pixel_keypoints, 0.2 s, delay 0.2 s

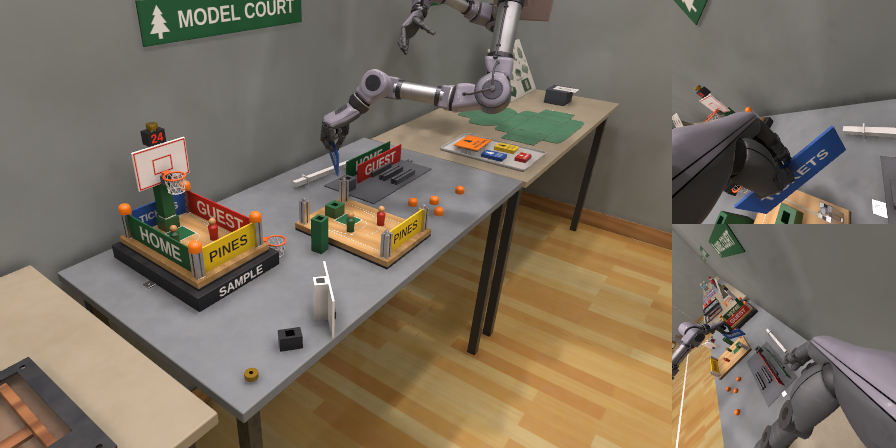R 315 -705 1966, 33 82 -47, -90 42 11, 96, tips 15 -12 123, 26 105 124, 5 106 125, -16 106 122, -40 102 103. L -5 -232 1536, -6 86 50, 100 2 9, 0, tips 15 -40 123, 21 -54 124, 5 -53 124, -12 -43 55, -28 -40 50. Base. Camera 753, 1 -87 -49

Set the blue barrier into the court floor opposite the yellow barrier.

R568195500t500500500i500500500r500500500 L499329480498388482492387485t502479491i499512495m500512493r500500500l500500500 B500500500
